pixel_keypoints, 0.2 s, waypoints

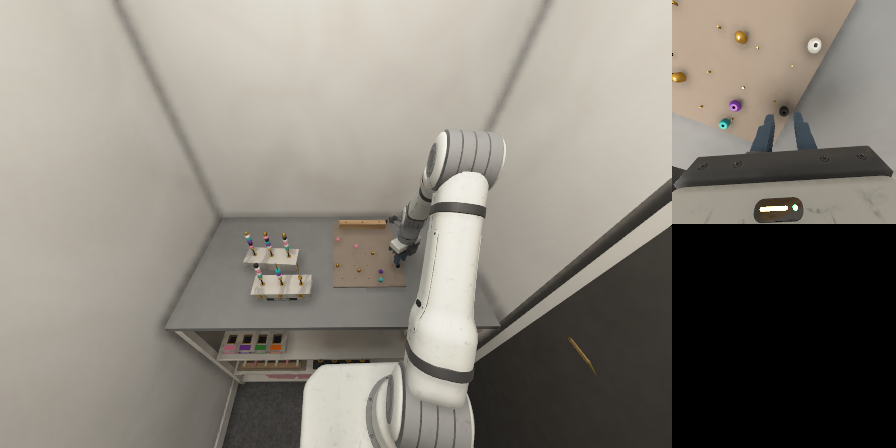R 252 140 882, 0 72 69, 85 -36 38, 26. Base. Camera 1617, 0 -72 -69

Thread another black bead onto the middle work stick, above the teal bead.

R568526515 B500500500
